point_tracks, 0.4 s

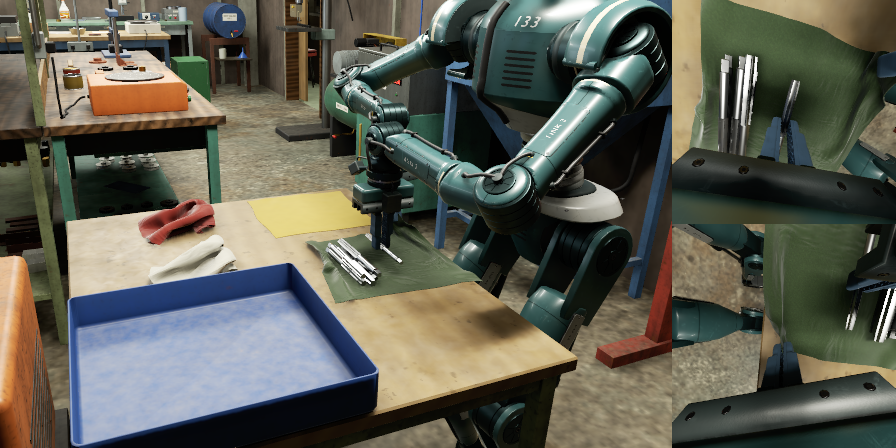R 128 -19 1325, 6 97 22, -72 20 -66, 2. L 89 35 1213, -2 93 37, 91 -13 38, 11. Base. Camera 518, 2 -93 -37
0: (391.8, 159.2, 1.298)
1: (397.2, 213.2, 1.332)
2: (390.6, 215.1, 1.318)
10: (382.9, 183.3, 1.168)
11: (386.7, 239.6, 1.219)
12: (373.1, 241.9, 1.207)
base: (0.000, 0.000, 0.000)

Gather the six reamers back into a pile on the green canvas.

0: (391.8, 159.2, 1.298)
1: (397.0, 213.3, 1.332)
2: (390.9, 215.0, 1.318)
10: (372.3, 178.5, 1.156)
11: (375.8, 235.9, 1.206)
12: (363.0, 237.8, 1.195)
